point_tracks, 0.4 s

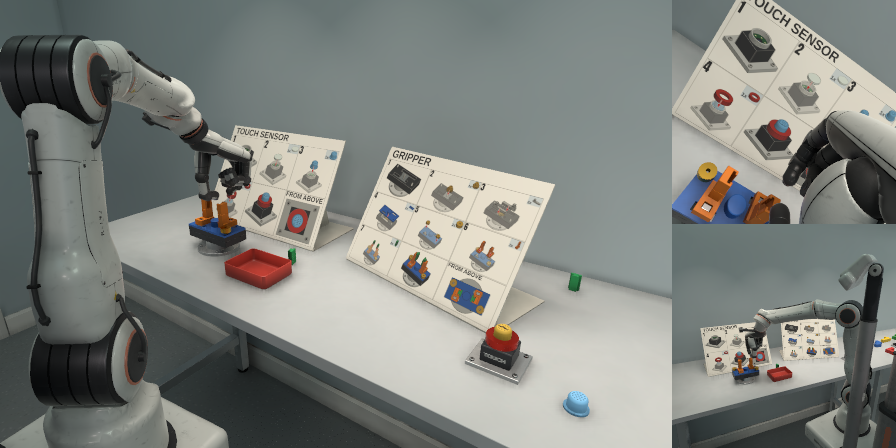R -282 -65 1179, -2 91 41, 62 -31 72, 11, tips 25 43 155, 25 91 157, 8 62 104, -14 58 91, -31 55 84. Base. Camera 521, -1 -93 -37
0: (218.7, 150.7, 1.130)
1: (217.7, 199.0, 1.167)
2: (227.6, 195.6, 1.190)
3: (0.025, 0.043, 0.155)
4: (0.025, 0.091, 0.157)
5: (0.008, 0.062, 0.104)
6: (-0.014, 0.058, 0.091)
7: (-0.031, 0.055, 0.084)
base: (0.000, 0.000, 0.000)

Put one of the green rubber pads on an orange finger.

0: (227.5, 149.3, 1.121)
1: (226.3, 198.2, 1.156)
2: (233.9, 194.5, 1.182)
4: (0.025, 0.089, 0.157)
5: (0.009, 0.062, 0.106)
6: (-0.014, 0.057, 0.093)
7: (-0.030, 0.055, 0.085)
